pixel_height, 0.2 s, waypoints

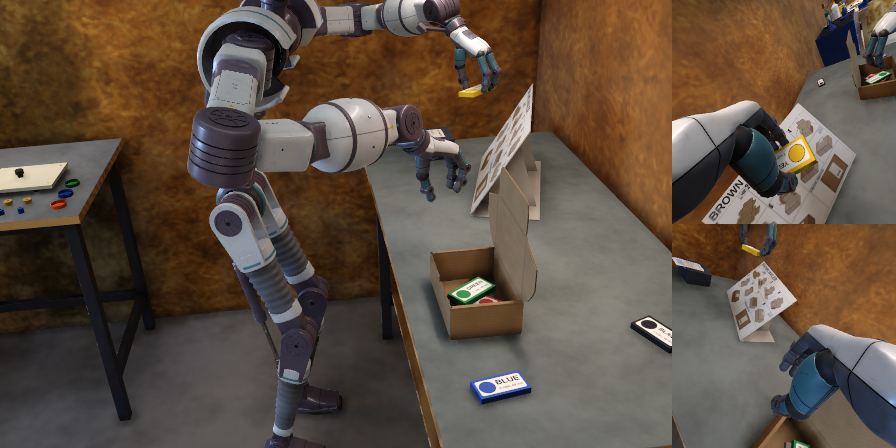R 204 725 1513, 11 99 8, 83 -13 54, 45, tips 21 25 153, 30 91 155, 6 91 154. L 364 619 1962, 10 99 -12, -67 15 72, 48, tips 21 -22 153, 30 -91 155, 6 -92 154. Base. Camera 946, -3 47 88, 100 7 0

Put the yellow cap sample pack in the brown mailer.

R441188222500500500499t500500500i500500500m500500500 L475085328500500500485t501486498i500509499m500505499 B494480504
